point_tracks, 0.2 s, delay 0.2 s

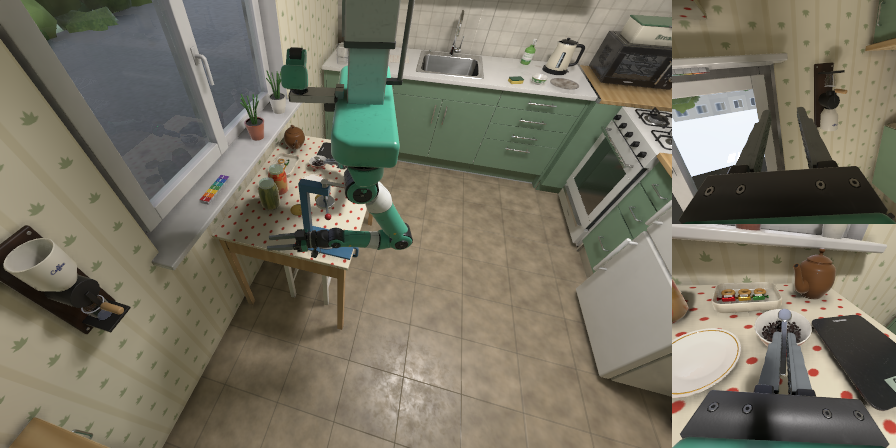R -55 -378 1809, -78 -17 61, 56 -62 55, 8. L -243 71 1128, -99 8 7, 2 75 -67, 38. Base. Camera 1174, 0 -67 -75
0: (341.6, 161.1, 1.736)
1: (324.6, 161.5, 1.802)
2: (327.2, 159.2, 1.817)
10: (302.0, 239.4, 1.120)
11: (269.5, 248.0, 1.109)
12: (271.4, 235.9, 1.147)
base: (0.000, 0.000, 0.000)

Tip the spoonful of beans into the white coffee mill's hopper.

0: (340.4, 157.0, 1.716)
1: (325.0, 160.7, 1.795)
2: (327.0, 159.1, 1.806)
